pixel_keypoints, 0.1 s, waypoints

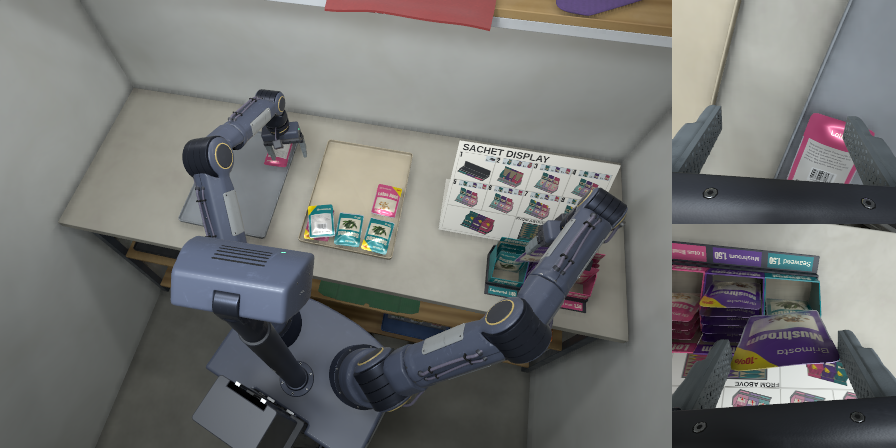R 514 63 1104, -5 41 91, -100 -5 -3, 80. L -151 -223 1457, 15 52 84, -99 8 13, 92. Base. Camera 1305, -5 -45 -89

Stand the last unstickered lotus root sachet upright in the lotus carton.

R746517508742553499704545510 L434350519425386521457388521 B500501500
